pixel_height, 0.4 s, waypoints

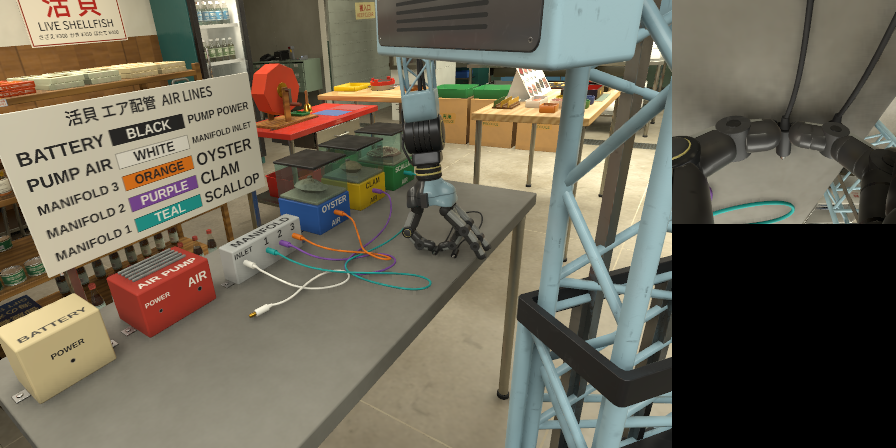R 202 513 950, 7 98 -18, 90 -14 -41, 5, tips 0 -15 156, 30 109 170, 0 14 159, -30 108 169. Base. Camera 517, -3 41 91, 100 8 0

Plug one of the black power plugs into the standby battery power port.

R433243029500500501495t500517489i500495502m500472480r500488507 B500500500
